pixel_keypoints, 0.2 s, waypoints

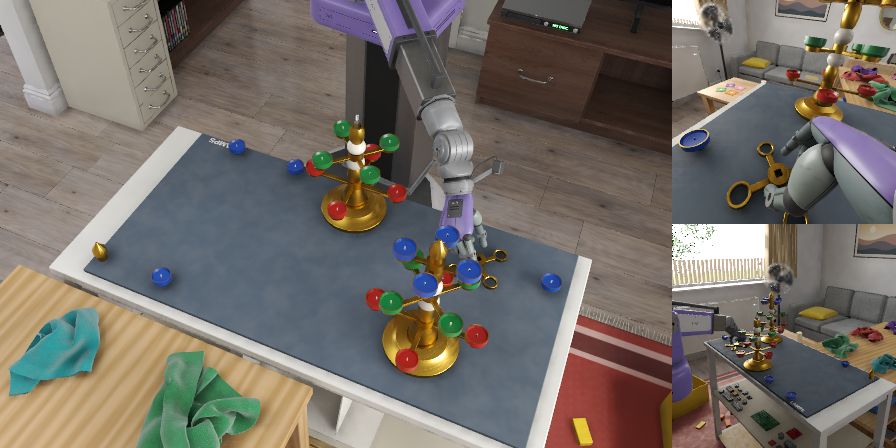R 301 61 1423, 46 72 53, -40 69 -60, 25, tips 15 16 122, 15 76 123, 6 36 87, -8 32 78, -18 33 71. Base. Camera 1163, 0 -65 -76

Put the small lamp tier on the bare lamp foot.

R618490511640542508636558513t500509500i500489500m500500500r500500500l500500500 B500500500
